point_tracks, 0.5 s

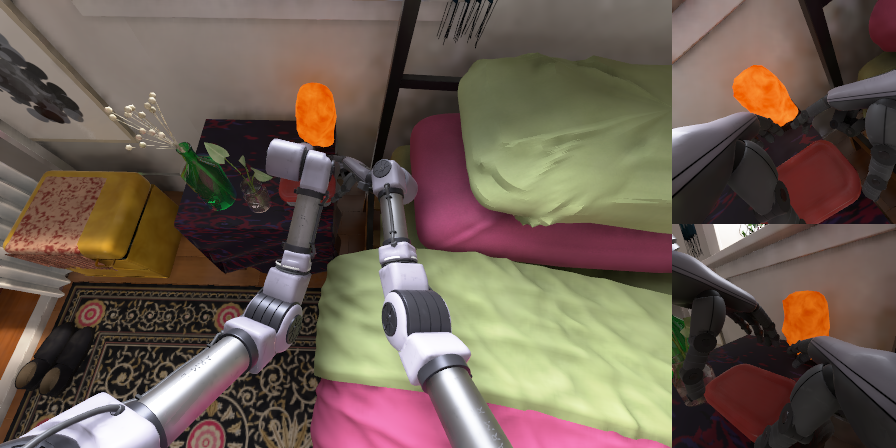R -15 -124 788, -70 34 63, -22 -94 26, 96, tips 16 -7 124, 28 124 115, 5 113 124, -11 40 66, -27 37 60. L -79 -140 756, 3 42 91, -2 91 -42, 96, tips 15 20 118, 27 -113 120, 5 -114 121, -17 -114 117, -41 -109 98. Base. Head 13 65. Camera 1320, 0 -42 -91
0: (360.8, 161.5, 0.713)
1: (334.1, 199.2, 0.773)
2: (325.7, 163.8, 0.803)
3: (0.016, -0.007, 0.124)
4: (0.028, 0.124, 0.115)
5: (0.005, 0.113, 0.124)
6: (-0.011, 0.040, 0.066)
7: (-0.027, 0.037, 0.060)
10: (301.3, 144.1, 0.647)
11: (306.0, 190.9, 0.732)
12: (308.4, 157.0, 0.781)
13: (0.015, 0.020, 0.118)
14: (0.027, -0.113, 0.120)
15: (0.005, -0.114, 0.121)
16: (-0.017, -0.114, 0.117)
17: (-0.041, -0.109, 0.098)
base: (0.000, 0.000, 0.000)
head: (0.224, 1.139)

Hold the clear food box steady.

0: (359.6, 179.8, 0.766)
1: (328.2, 208.5, 0.822)
2: (327.1, 174.0, 0.853)
6: (-0.011, 0.040, 0.067)
10: (302.6, 156.0, 0.685)
11: (307.3, 199.2, 0.769)
12: (309.5, 166.3, 0.818)
13: (0.014, 0.021, 0.118)
14: (0.027, -0.114, 0.120)
16: (-0.016, -0.114, 0.117)
17: (-0.041, -0.110, 0.098)
